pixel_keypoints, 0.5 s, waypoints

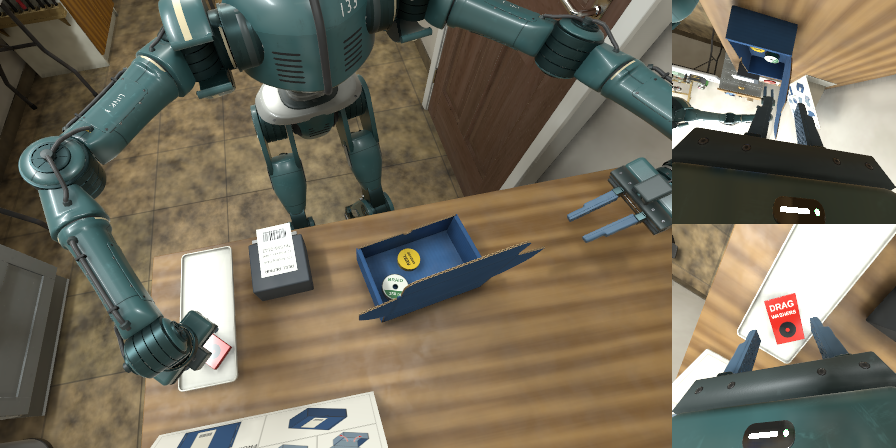R -267 237 654, -11 33 94, 54 -77 34, 71. L 418 3 571, -78 49 39, 32 84 -43, 31. Base. Camera 1544, -6 -44 -90

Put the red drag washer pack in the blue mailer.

R355680580356710568385651566 L826445500 B500500500
